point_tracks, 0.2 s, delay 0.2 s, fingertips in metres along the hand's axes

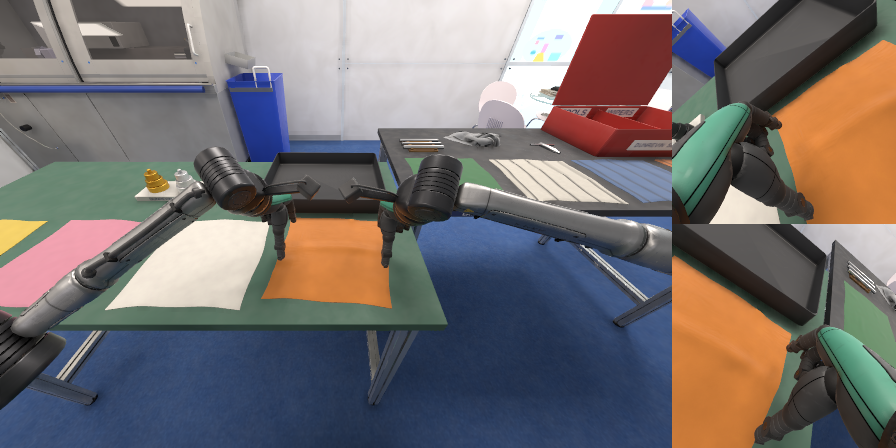R 100 34 479, -6 75 66, 7 -65 75, 70, tips 15 -12 123, 15 103 125, 6 44 76, -10 40 67, -22 39 62. L -106 21 490, 6 76 65, -7 66 -75, 70, tips 15 12 123, 15 -101 125, 6 -43 74, -10 -40 66, -21 -39 60. Base. Head 0 28. Camera 394, 0 -75 -66
0: (395.5, 191.5, 0.400)
1: (383.8, 254.9, 0.445)
2: (380.3, 224.9, 0.513)
3 thumb: (0.015, -0.012, 0.123)
4 index: (0.015, 0.103, 0.125)
5 middle: (0.006, 0.044, 0.076)
6 ring: (-0.010, 0.040, 0.067)
7 little: (-0.022, 0.039, 0.062)
10: (273.3, 185.3, 0.411)
11: (281.6, 247.9, 0.456)
12: (291.2, 219.6, 0.523)
13 thumb: (0.015, 0.012, 0.123)
14 index: (0.015, -0.101, 0.125)
15 middle: (0.006, -0.043, 0.074)
16 ring: (-0.010, -0.040, 0.066)
17 little: (-0.021, -0.039, 0.060)
base: (0.000, 0.000, 0.000)
head: (-0.001, 0.490)

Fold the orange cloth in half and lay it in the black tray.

0: (395.3, 191.9, 0.401)
1: (383.5, 253.4, 0.449)
2: (380.4, 226.5, 0.511)
3 thumb: (0.015, -0.001, 0.125)
4 index: (0.014, 0.097, 0.126)
5 middle: (0.007, 0.043, 0.074)
6 ring: (-0.010, 0.040, 0.066)
7 little: (-0.022, 0.039, 0.061)
10: (273.5, 185.6, 0.412)
11: (282.2, 246.4, 0.460)
12: (290.8, 221.2, 0.520)
13 thumb: (0.015, 0.001, 0.124)
14 index: (0.015, -0.096, 0.125)
15 middle: (0.007, -0.043, 0.074)
